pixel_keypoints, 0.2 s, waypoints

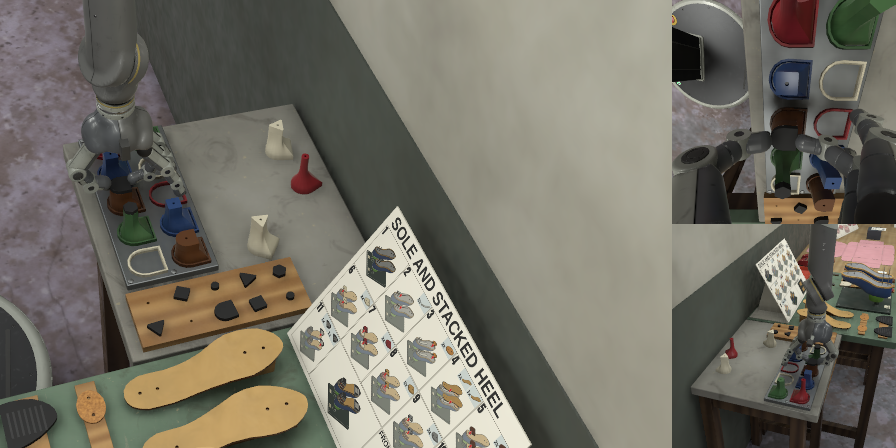R -367 -67 1857, -11 66 74, 93 -19 31, 28, tips 0 -27 157, 30 95 176, 0 24 158, -30 96 176. Base. Camera 1437, 12 -66 -74

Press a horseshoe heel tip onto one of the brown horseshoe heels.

R282360498272440498296433498t500499500i500500500r500500500 B500500500
